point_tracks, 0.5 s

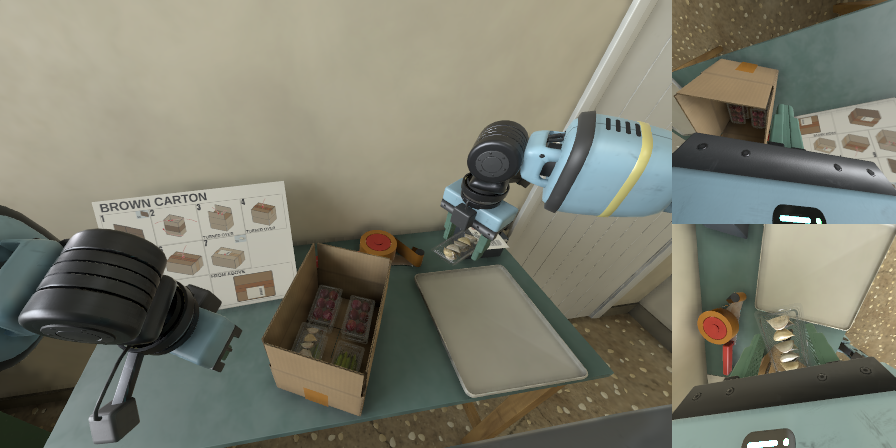R 255 38 556, 8 69 72, 56 56 -61, 58. L -160 173 382, 10 59 80, -94 -21 27, 0. Base. Head -9 40. Camera 622, 0 -76 -64
0: (479.3, 196.4, 0.470)
1: (446.5, 230.6, 0.580)
2: (478.9, 254.1, 0.533)
10: (168.6, 321.6, 0.286)
11: (212.9, 346.3, 0.385)
12: (224.9, 351.1, 0.379)
base: (0.000, 0.000, 0.000)
head: (-0.149, 0.700)

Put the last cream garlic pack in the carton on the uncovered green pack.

0: (403.9, 213.8, 0.422)
1: (383.0, 255.7, 0.521)
2: (421.4, 271.9, 0.484)
10: (168.6, 321.5, 0.286)
11: (212.8, 346.2, 0.385)
12: (225.0, 351.1, 0.379)
